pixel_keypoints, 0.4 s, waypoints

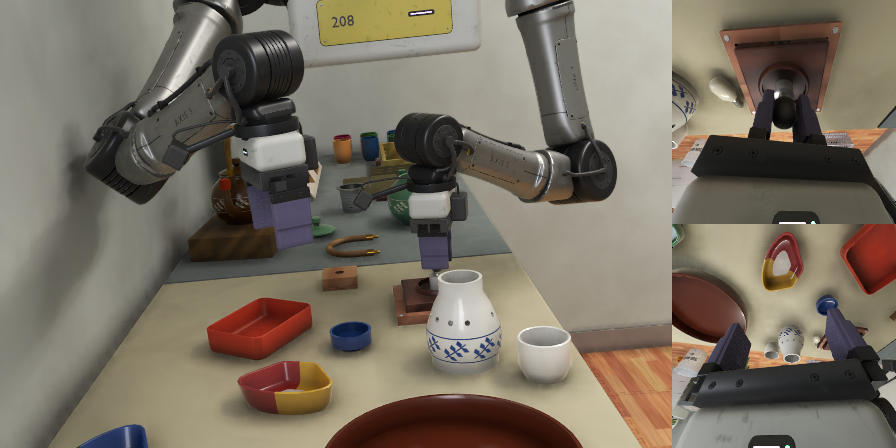R -61 1 853, 12 96 25, -33 -20 92, 94. L 147 48 1121, 10 96 26, 26 -28 92, 26. Base. Camera 424, -10 -96 -26

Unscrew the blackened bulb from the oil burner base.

R429340500 L593428500594542498603553501 B500500500
